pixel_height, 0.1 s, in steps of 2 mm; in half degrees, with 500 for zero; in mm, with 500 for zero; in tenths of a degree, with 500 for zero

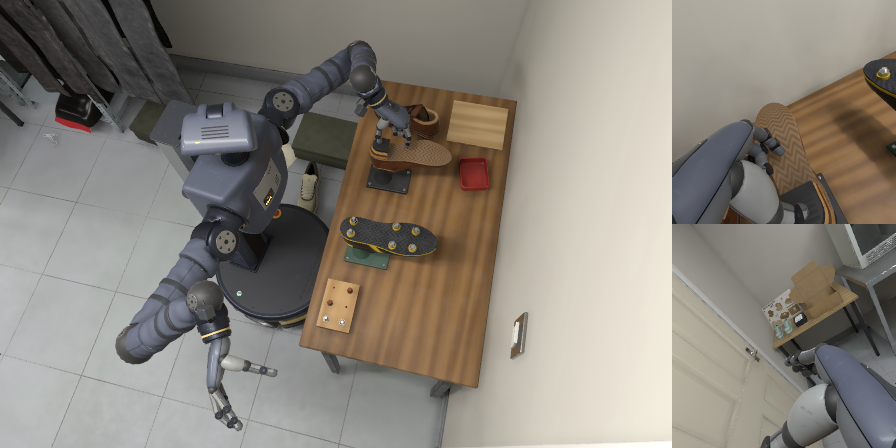R -233 1077 94, 80 30 -51, -55 6 -83, 96, tips 15 -12 123, 21 106 124, 4 106 125, -13 107 122, -28 104 102. L 79 1342 834, -7 97 -25, -97 -1 24, 42, tips 15 -7 125, 15 -86 125, 6 -43 74, -10 -40 66, -22 -40 59. Base. Camera 2378, -6 92 39, 100 7 0

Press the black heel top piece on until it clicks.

R253397651i500500500m500500500r500500500 L393142515500500500501t500501500i500500500r500500499l500500500 B500500500
